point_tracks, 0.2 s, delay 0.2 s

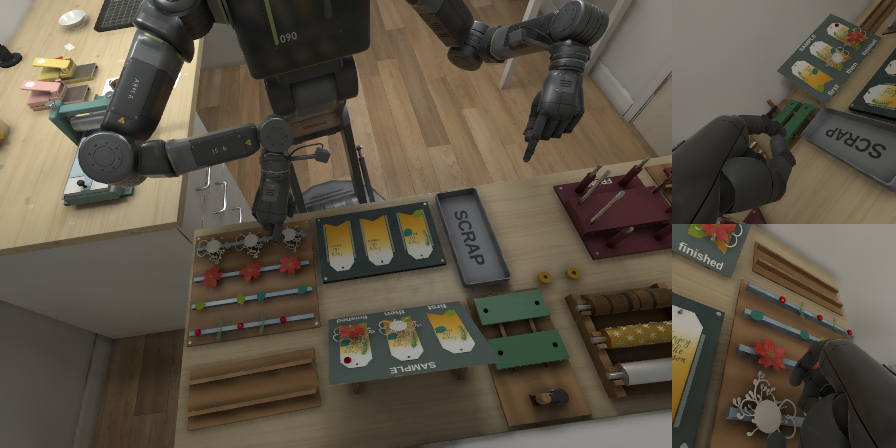R -114 9 821, 10 52 85, -24 84 -49, 30, tips 15 16 107, 16 78 108, 6 44 74, -10 40 66, -21 39 59. L 410 -170 734, 0 71 70, 32 -67 67, 0, tips 33 -78 94, 29 -110 122, 6 -40 64, -10 -38 59, -22 -38 55. Base. Camera 747, -9 -50 -86
0: (273.4, 196.8, 0.719)
1: (289.3, 217.8, 0.833)
2: (282.6, 236.1, 0.809)
3: (0.015, 0.016, 0.107)
4: (0.016, 0.078, 0.108)
5: (0.006, 0.044, 0.074)
6: (-0.010, 0.040, 0.066)
7: (-0.021, 0.039, 0.059)
10: (557.6, 84.3, 0.649)
11: (531.8, 138.8, 0.741)
12: (532.4, 143.7, 0.727)
13: (0.033, -0.078, 0.094)
14: (0.029, -0.110, 0.122)
15: (0.006, -0.040, 0.064)
16: (-0.010, -0.038, 0.059)
17: (-0.022, -0.038, 0.055)
base: (0.000, 0.000, 0.000)

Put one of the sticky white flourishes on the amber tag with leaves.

0: (266.7, 199.4, 0.731)
1: (283.7, 219.8, 0.845)
2: (275.2, 237.5, 0.822)
4: (0.016, 0.079, 0.108)
5: (0.006, 0.044, 0.075)
7: (-0.021, 0.039, 0.060)
10: (557.5, 84.2, 0.649)
11: (531.7, 138.8, 0.740)
12: (532.3, 143.7, 0.727)
14: (0.029, -0.109, 0.121)
